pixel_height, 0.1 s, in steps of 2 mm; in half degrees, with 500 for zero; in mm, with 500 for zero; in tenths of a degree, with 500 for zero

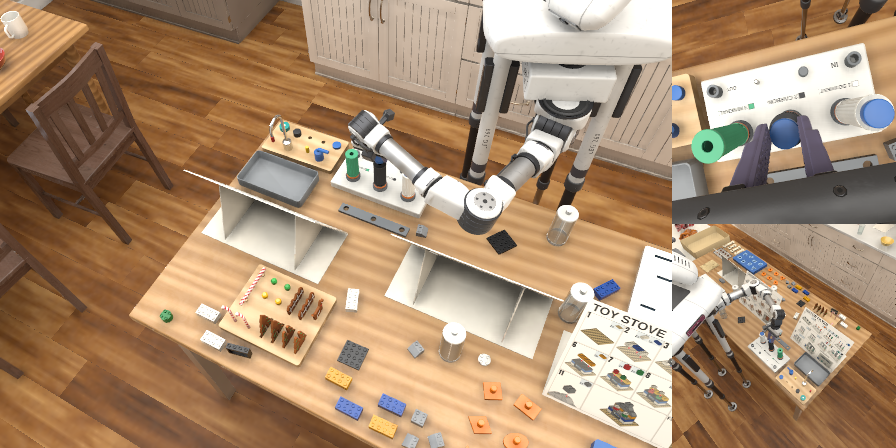R 33 1234 1076, 18 92 34, 89 0 -46, 28. Base. Camera 2249, -6 82 56, 100 8 0

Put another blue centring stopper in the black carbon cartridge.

R379157502500500500473
